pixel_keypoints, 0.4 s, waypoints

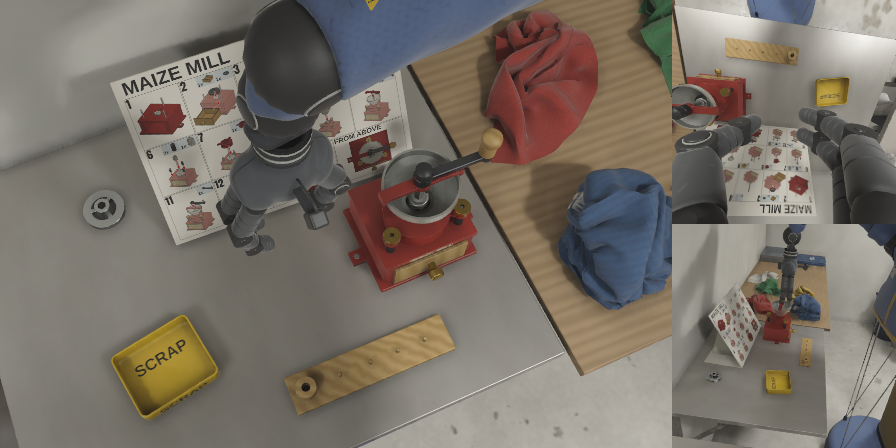R -63 -4 952, -5 42 90, -90 37 -23, 47, tips 0 -42 177, 15 28 178, -15 28 178. Base. Camera 1213, -1 -40 -92

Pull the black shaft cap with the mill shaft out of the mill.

R528348526540415521503438526t500515497i500491497m500491497 B500500500
